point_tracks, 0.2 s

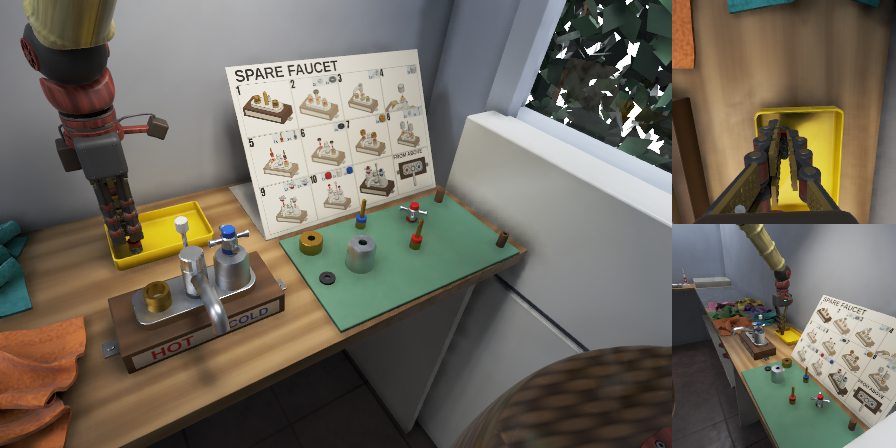R -339 9 643, -9 77 63, -53 -57 63, 6. Camera 1350, 9 -78 -62
0: (103.7, 163.9, 0.568)
1: (125.8, 233.3, 0.635)
2: (122.6, 223.7, 0.651)

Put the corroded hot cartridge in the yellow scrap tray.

0: (103.7, 164.0, 0.568)
1: (127.0, 236.5, 0.630)
2: (121.6, 220.7, 0.657)
